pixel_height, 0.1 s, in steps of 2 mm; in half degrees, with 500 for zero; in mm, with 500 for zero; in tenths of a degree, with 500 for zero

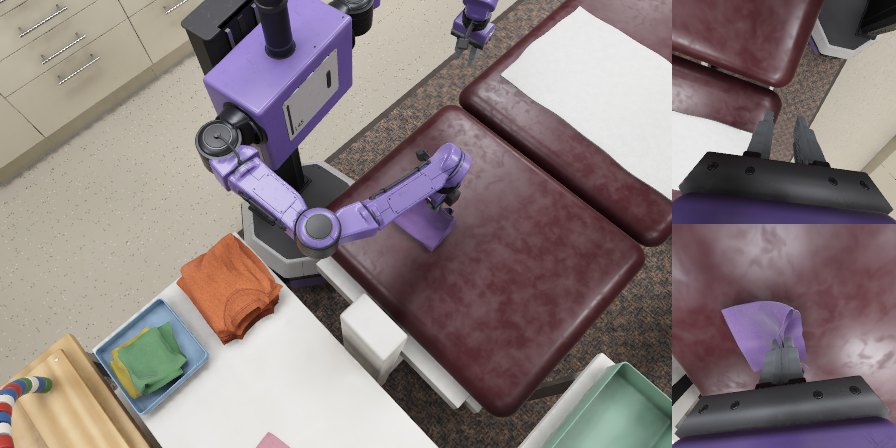R 216 1189 563, -1 100 -1, 73 1 68, 4. L 312 1082 958, 1 100 0, -80 1 60, 30. Base. Camera 2024, -3 92 40, 100 4 0

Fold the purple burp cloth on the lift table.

R436205409486500515496 L464055471 B500500500
